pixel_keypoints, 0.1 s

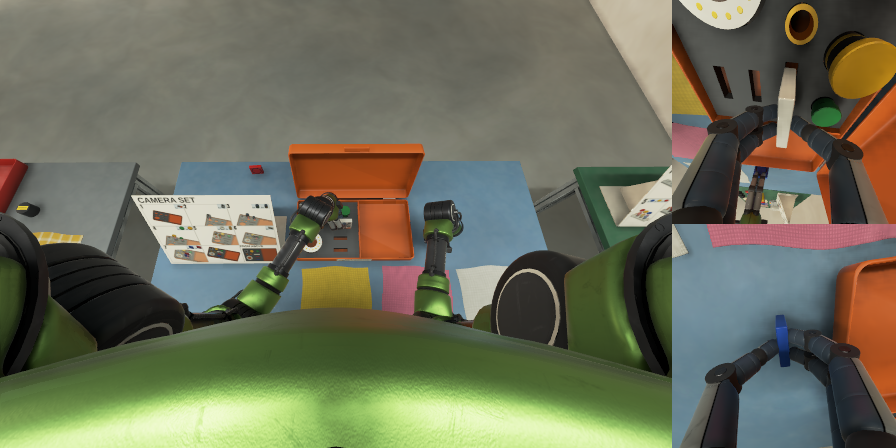R 360 55 945, -5 37 93, -100 -5 -3, 7, tips 0 -13 145, 12 11 146, -12 11 146. L 17 -12 934, 33 39 86, 0 -91 41, 8, tips 0 13 145, 12 -12 147, -12 -12 147. Base. Head 0 69. Camera 953, 0 -36 -93

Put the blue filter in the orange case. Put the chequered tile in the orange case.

R610504500598521500594520500t500514495i500488495m500486494 L492472504504491502504497506t500486494i500514494m500514494 B500500500 E500499
